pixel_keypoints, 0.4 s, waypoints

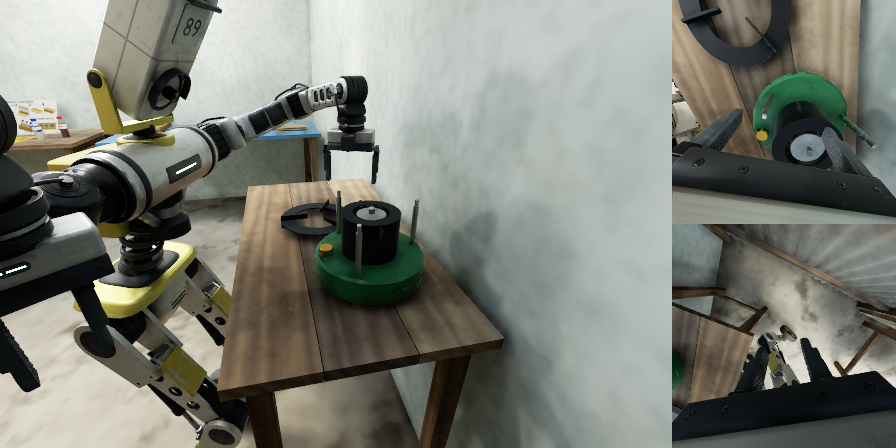R -250 121 282, 1 89 46, -67 34 -66, 45. L 39 -123 797, 1 89 45, 97 10 -23, 110. Base. Camera 1290, -1 -89 -45

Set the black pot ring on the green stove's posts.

R166526500273661500185727500 L502363610522431591483421615 B500500500
